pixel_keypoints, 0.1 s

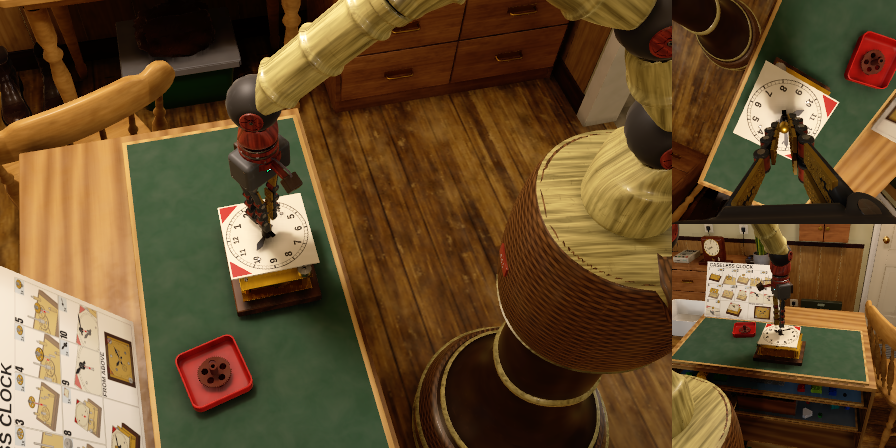R -125 -18 1279, -2 57 82, -71 57 -42, 13. Base. Camera 1220, 3 -57 -82

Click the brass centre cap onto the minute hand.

R426423500434482498425491503 B500500500
